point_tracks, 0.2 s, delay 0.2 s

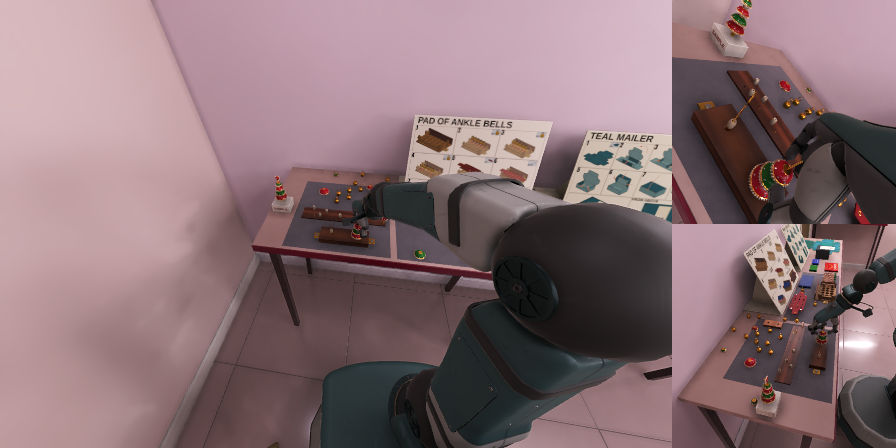R 73 13 715, 0 70 71, -19 -70 69, 22, tips 16 21 106, 17 73 108, 6 44 72. Base. Camera 579, 0 -70 -71
0: (360.7, 197.6, 0.630)
1: (359.5, 231.8, 0.701)
2: (356.0, 222.4, 0.730)
3: (0.016, 0.021, 0.106)
4: (0.017, 0.073, 0.108)
5: (0.006, 0.044, 0.072)
base: (0.000, 0.000, 0.000)

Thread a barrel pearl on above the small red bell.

0: (360.9, 194.5, 0.622)
1: (359.7, 229.5, 0.693)
2: (356.2, 220.0, 0.722)
3: (0.016, 0.021, 0.107)
5: (0.006, 0.044, 0.074)
